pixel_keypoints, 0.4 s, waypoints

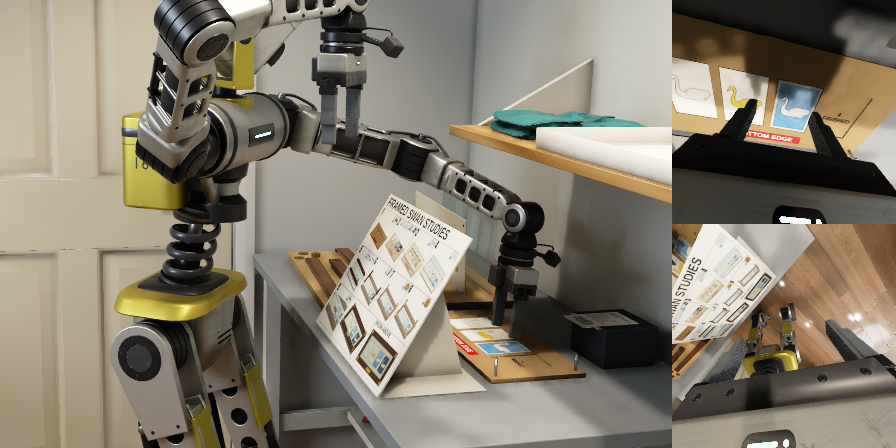R 7 -141 1516, -3 98 20, -30 19 -94, 110. L 322 192 1867, -13 98 16, 23 18 -96, 72. Base. Camera 600, 3 -98 -20

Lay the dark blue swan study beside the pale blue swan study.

R506245501516356500491369500 L625531578652618577636607577 B500500500
